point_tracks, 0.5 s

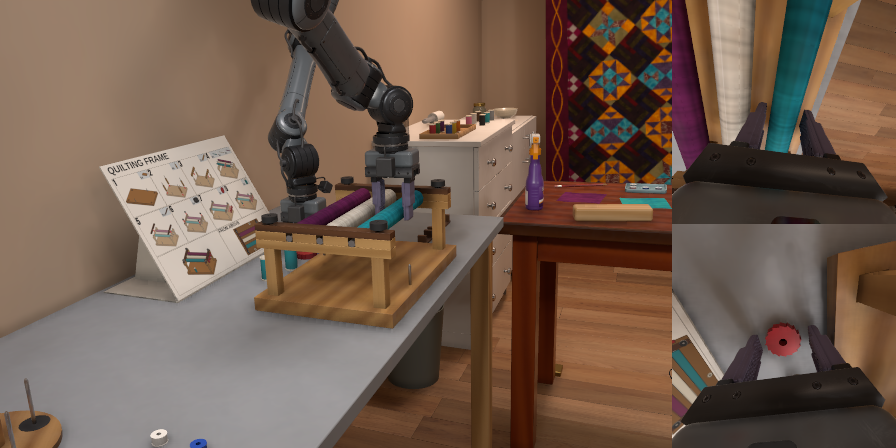R -67 61 1509, 6 96 26, 91 6 -42, 65. L 113 -23 1285, 6 97 25, 91 5 -42, 48. Base. Camera 1262, -6 -96 -26
0: (301.9, 198.6, 1.477)
1: (289.2, 248.1, 1.527)
2: (322.3, 251.0, 1.491)
10: (390.6, 150.2, 1.255)
11: (409.7, 212.1, 1.271)
12: (376.9, 210.5, 1.300)
base: (0.000, 0.000, 0.000)

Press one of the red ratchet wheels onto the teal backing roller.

0: (301.9, 195.9, 1.476)
1: (294.8, 246.0, 1.519)
2: (316.4, 247.9, 1.496)
10: (390.6, 150.2, 1.255)
11: (409.7, 212.0, 1.271)
12: (376.9, 210.4, 1.300)
